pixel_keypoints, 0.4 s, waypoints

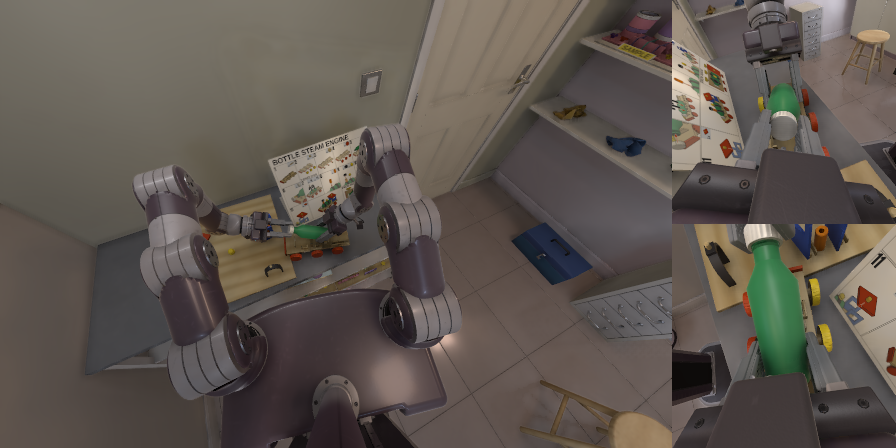R -64 34 850, -65 49 58, -17 -84 52, 49. L -168 19 793, 93 10 36, -1 97 -23, 31. Base. Camera 834, 0 -52 -85

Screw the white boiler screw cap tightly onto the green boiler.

R503488499484522502481502496 L417497498450513521453500481 B500500500
